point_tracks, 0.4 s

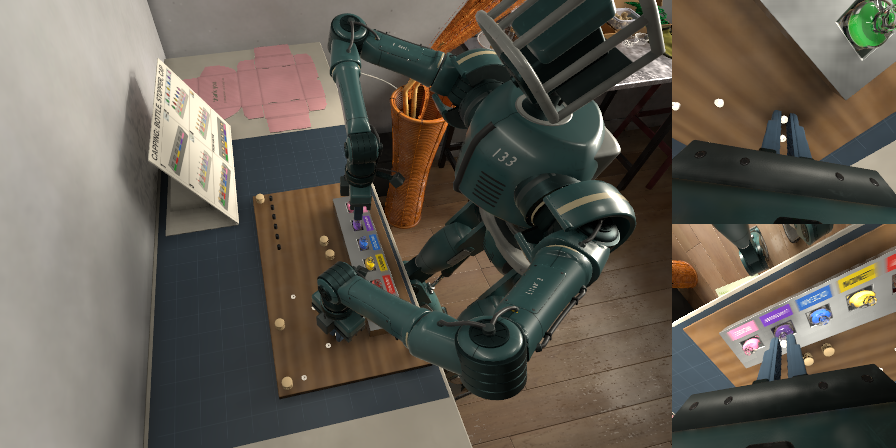R 55 -28 1070, 0 62 78, 1 78 -62, 9. L 3 237 944, 0 63 78, 68 57 -46, 10. Base. Camera 914, 0 -62 -78
0: (359.1, 177.3, 0.976)
1: (356.8, 207.0, 1.079)
2: (357.4, 216.1, 1.060)
10: (337.0, 305.1, 0.851)
11: (341.3, 336.4, 0.937)
12: (332.0, 327.0, 0.951)
base: (0.000, 0.000, 0.000)

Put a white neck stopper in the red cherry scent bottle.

0: (358.9, 181.1, 0.987)
1: (356.2, 209.2, 1.092)
2: (356.9, 220.4, 1.069)
10: (337.0, 305.3, 0.852)
11: (340.8, 336.1, 0.939)
12: (332.4, 327.5, 0.951)
